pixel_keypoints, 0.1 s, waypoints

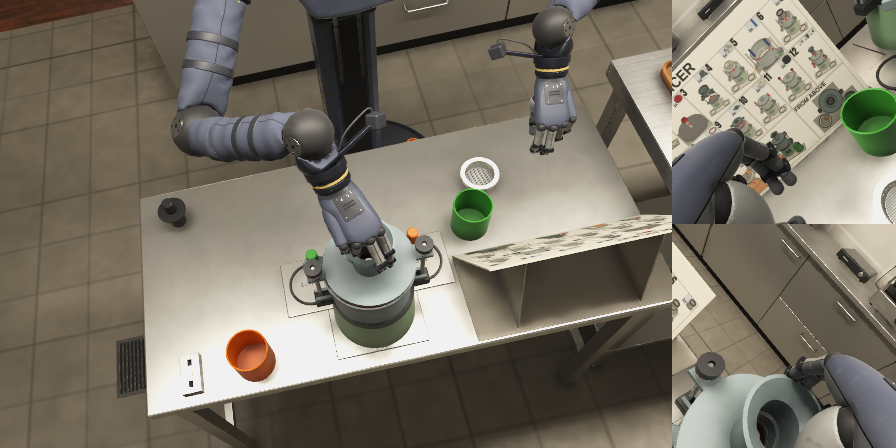R 51 31 970, 12 46 88, 52 73 -45, 72, tips 15 3 124, 25 95 125, 6 86 124, -10 43 56, -22 42 51. L 403 -172 1196, 9 47 88, -5 -88 48, 27, tips 15 -26 124, 23 -68 126, 6 -68 125, -10 -40 66, -21 -39 60. Base. Camera 1178, -9 -47 -88

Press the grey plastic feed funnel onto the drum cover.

R525475498517500496544554503t500502500i500499500m500500500r500500500l500500500 L710314500694356501700388499t500500500i499501500m500500500r500500499l501500499 B500500500
